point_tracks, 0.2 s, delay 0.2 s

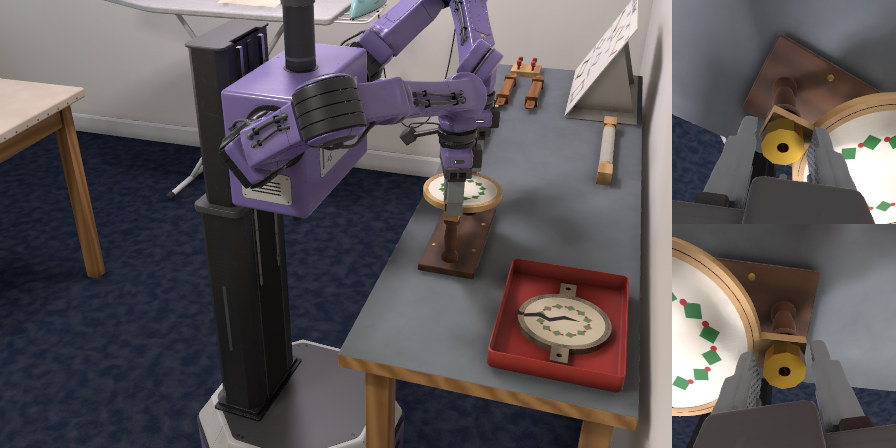R 220 -40 1415, 3 87 50, -3 50 -86, 42. L 286 -133 1575, 2 86 50, -3 50 -86, 42. Base. Camera 1598, -2 -87 -50
0: (455.5, 143.2, 1.355)
1: (450.3, 194.1, 1.442)
2: (453.8, 209.7, 1.389)
10: (475.7, 105.3, 1.514)
11: (473.5, 165.8, 1.548)
12: (469.7, 153.1, 1.601)
base: (0.000, 0.000, 0.000)

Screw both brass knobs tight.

0: (455.6, 143.2, 1.356)
1: (452.1, 199.3, 1.424)
2: (452.1, 204.3, 1.407)
10: (475.9, 105.0, 1.514)
11: (471.9, 161.1, 1.566)
12: (471.6, 157.0, 1.583)
